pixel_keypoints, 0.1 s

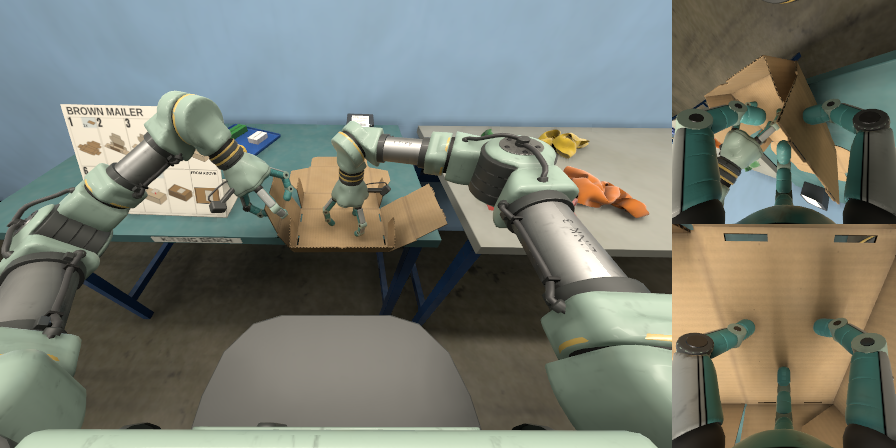R 36 -7 651, 0 68 73, -49 64 -60, 75, tips 0 -45 146, 40 23 146, -40 23 146. L -128 -34 530, 48 59 64, -88 33 35, 45, tips 0 31 133, 26 -15 133, -26 -15 133. Base. Head 0 47. Camera 491, 0 -68 -73

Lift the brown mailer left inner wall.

R513451511519482513503516507t500500500i500501502m498502502 L441409473456477480478468497t500498499i500500500m500500499
